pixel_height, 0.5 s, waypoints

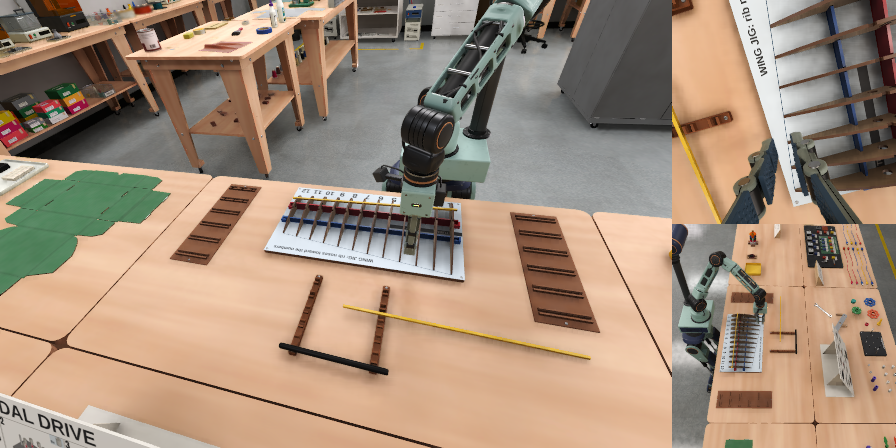R 135 529 493, -1 100 1, 26 -1 97, 19. Base. Camera 611, -5 68 73, 100 7 0

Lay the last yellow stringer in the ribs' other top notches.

R462320056500501503499
